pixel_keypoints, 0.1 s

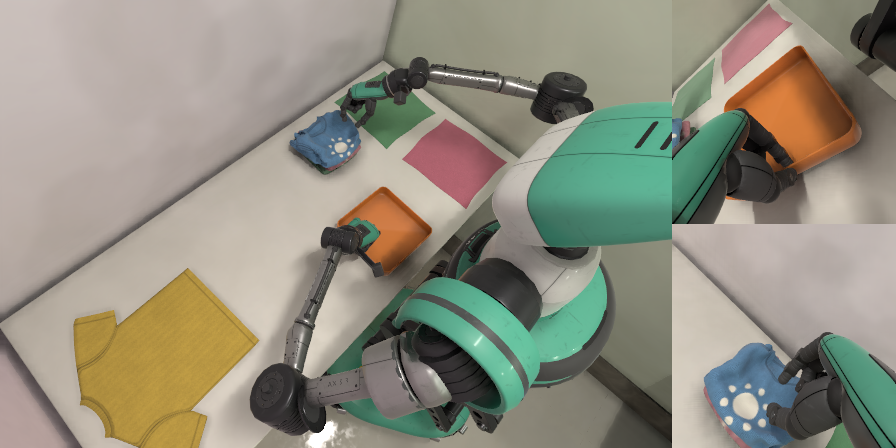R 45 -290 1105, -30 59 75, -91 -40 -5, 13, tips 15 27 124, 15 67 125, 6 43 74, -10 40 66, -22 39 59. L 70 70 1056, -9 46 88, -68 62 -40, 0, tips 15 -41 124, 16 -53 125, 6 -46 63, -10 -43 56, -22 -42 51. Base. Camera 992, 10 -46 -88

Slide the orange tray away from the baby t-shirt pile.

R530290500521349500509340500t500500500i500499500m500500500r500500500l500500500 L526517490517550491522543491t501488496i502513495m500501501r500500500l500500500 B500500500
